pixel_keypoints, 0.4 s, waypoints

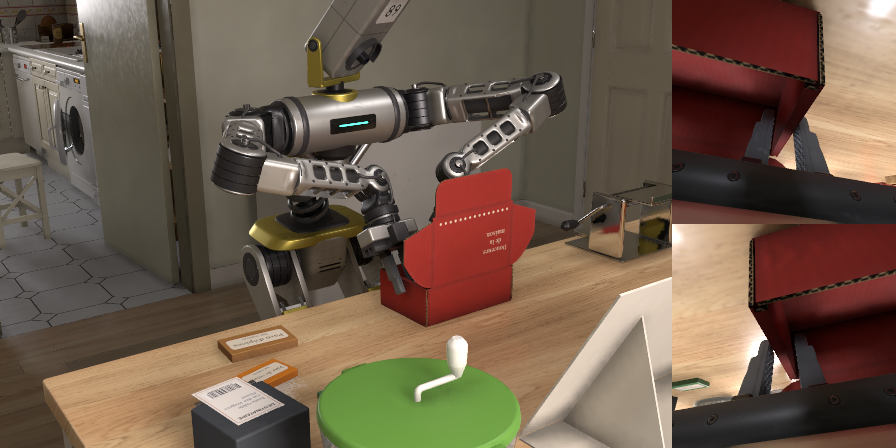R 133 116 1548, 32 93 -18, 83 -19 52, 24. L 309 81 1655, 32 93 -19, 83 -18 53, 22. Base. Camera 1397, -3 -96 -29

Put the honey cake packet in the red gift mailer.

R529467485540562492556554496 L630435502654517506635522507 B500500500
